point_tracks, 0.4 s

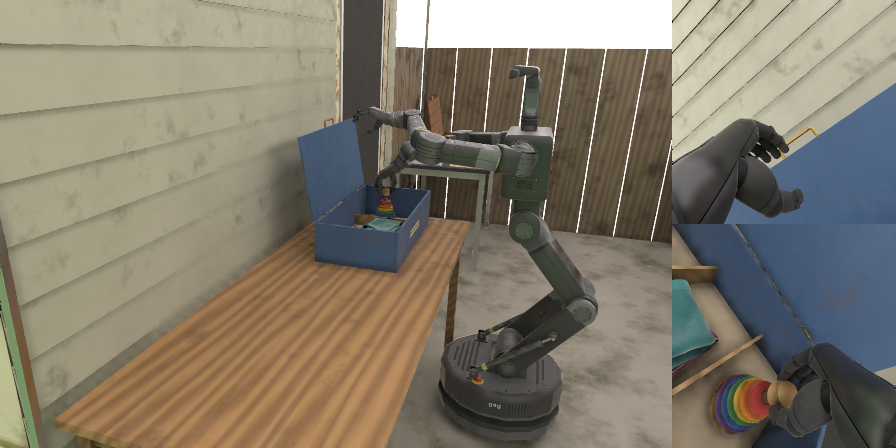R 237 -152 2477, 2 89 45, -100 0 4, 31, tips 14 24 124, 20 70 126, 4 70 125, -12 64 122, -27 66 109. L 106 -408 2188, -74 49 45, 57 82 4, 50, tips 15 -14 125, 21 -79 125, 4 -79 125, -13 -80 121, -27 -82 109. Base. Camera 1572, 1 -95 -31
0: (385.9, 166.8, 2.422)
1: (390.6, 190.7, 2.476)
2: (379.9, 190.7, 2.478)
3: (0.014, 0.024, 0.124)
4: (0.020, 0.070, 0.126)
5: (0.004, 0.070, 0.125)
6: (-0.012, 0.064, 0.122)
7: (-0.027, 0.066, 0.109)
10: (382.9, 108.1, 2.133)
11: (365.1, 132.1, 2.189)
12: (355.6, 118.2, 2.186)
13: (0.015, -0.014, 0.125)
14: (0.021, -0.079, 0.125)
15: (0.004, -0.079, 0.125)
16: (-0.013, -0.080, 0.121)
17: (-0.027, -0.082, 0.109)
base: (0.000, 0.000, 0.000)

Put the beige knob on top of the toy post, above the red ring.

0: (385.8, 170.5, 2.428)
1: (388.9, 194.2, 2.482)
2: (381.4, 194.2, 2.483)
3: (0.015, 0.041, 0.120)
4: (0.020, 0.059, 0.123)
5: (0.005, 0.064, 0.124)
6: (-0.012, 0.063, 0.122)
10: (382.9, 108.1, 2.134)
11: (365.1, 132.1, 2.189)
12: (355.5, 118.2, 2.186)
13: (0.015, -0.015, 0.125)
